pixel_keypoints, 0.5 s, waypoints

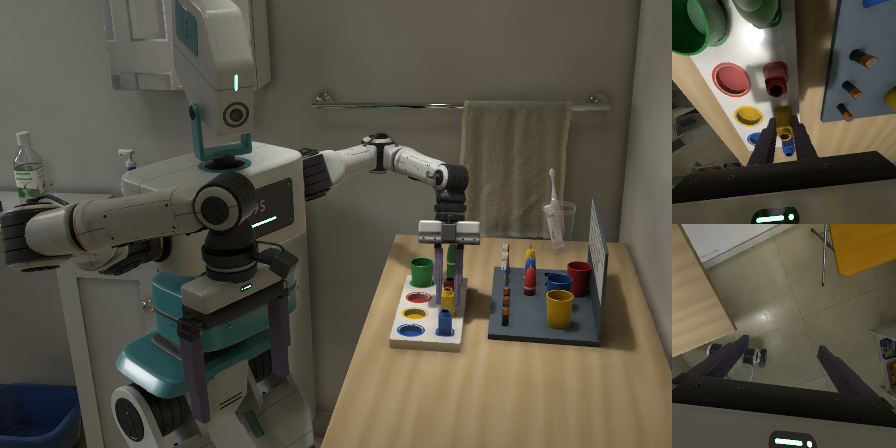R -123 215 1057, 4 94 35, -67 28 -69, 128. L 238 160 1714, -4 100 -6, 98 2 -20, 26. Base. Camera 816, -4 -94 -35

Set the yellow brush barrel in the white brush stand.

R399619500 L611534502619618503600617502 B500500500
